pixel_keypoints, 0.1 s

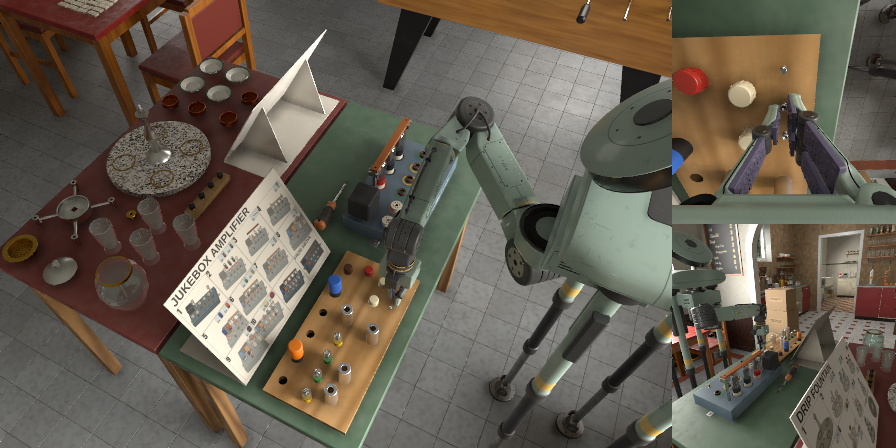R 150 176 1332, 2 61 79, 87 38 -31, 8. Base. Camera 1189, -2 -61 -79

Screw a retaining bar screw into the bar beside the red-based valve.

R562562497554600496562605498 B500500500
